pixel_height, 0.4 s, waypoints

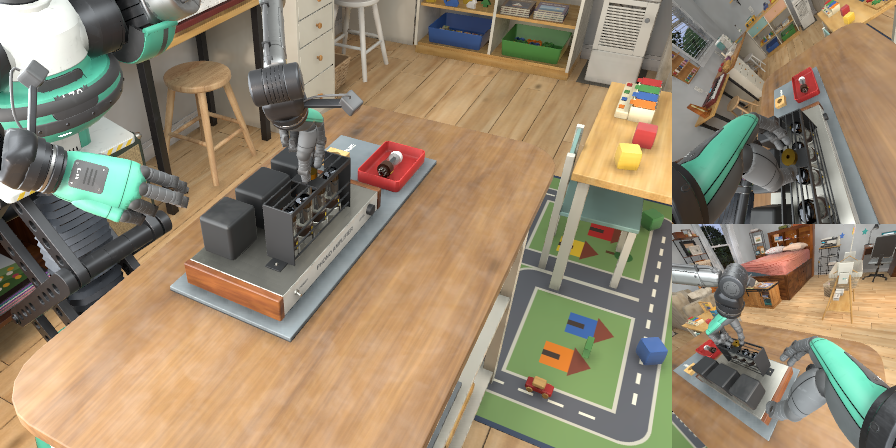R -252 469 702, 24 70 67, 94 0 -33, 65, tips 15 7 124, 24 87 125, 6 87 125, -10 40 66, -22 39 60. L -47 546 881, -1 100 0, -21 0 -98, 32, tips 15 -24 124, 24 -70 125, 7 -71 126, -10 -40 66, -21 -39 59. Base. Camera 738, 0 60 80, 100 0 0

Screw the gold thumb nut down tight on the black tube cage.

R153188269500500500501t500500500i500501500m500500500r500500500l500500500 L309167193500477501501t500500500i500500500m500500500r500499499l501500499 B500500500
